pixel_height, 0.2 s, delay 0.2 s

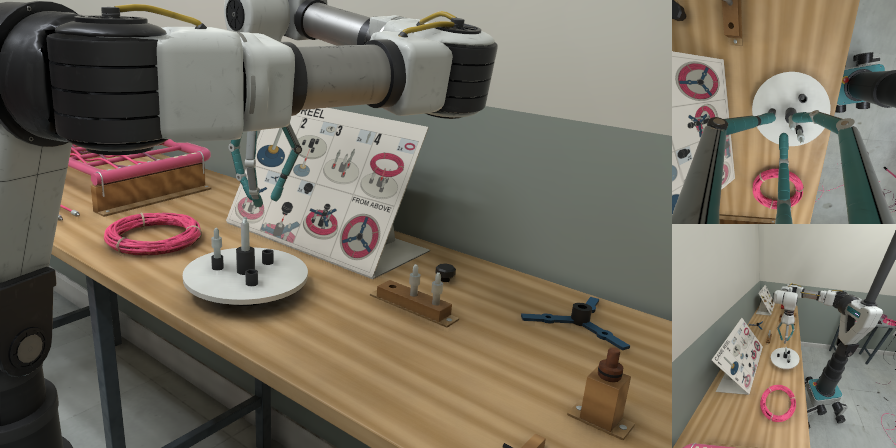R -116 343 1043, 2 100 2, -93 2 -37, 30, tips 0 -22 200, 18 10 199, -19 10 199. Camera 522, 1 35 94, 100 -2 0

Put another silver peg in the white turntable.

R334212159499500501501t500500500i500500500m500500500
